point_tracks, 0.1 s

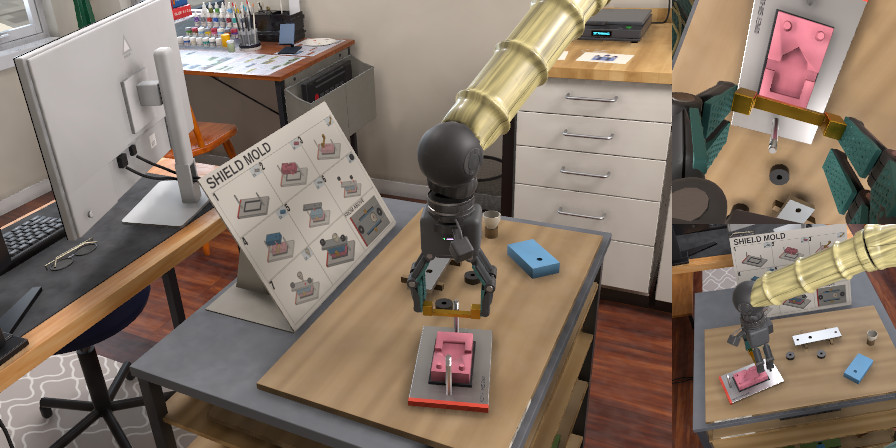R 173 111 1034, 9 88 46, -97 -3 26, 83. Camera 698, -9 -89 -46
0: (450.3, 226.6, 0.979)
1: (487.2, 299.9, 1.021)
2: (416.8, 295.6, 1.048)

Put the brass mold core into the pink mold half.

0: (451.5, 249.9, 0.973)
1: (486.6, 322.8, 1.016)
2: (419.0, 318.6, 1.040)
